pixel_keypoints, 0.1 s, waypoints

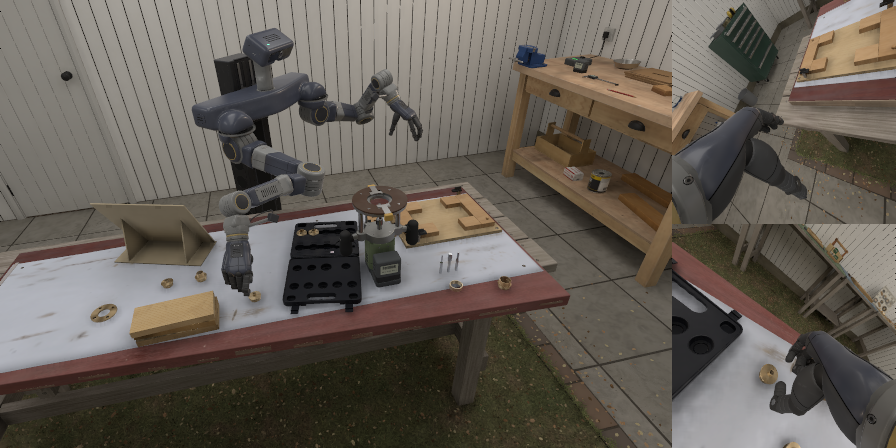R -239 180 1095, 6 87 49, 9 49 -87, 20, tips 17 22 106, 17 71 108, 7 44 74, -10 40 66, -21 39 60. L 278 -364 1635, 6 83 55, -81 -28 51, 96, tips 15 12 123, 21 -106 124, 4 -106 125, -13 -107 122, -28 -104 102. Base. Camera 774, -6 -83 -55

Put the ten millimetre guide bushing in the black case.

R410553512418600508417610514t501504500i500494500m500500500r500500500l500500500 L567323500554363500579370500 B500500500
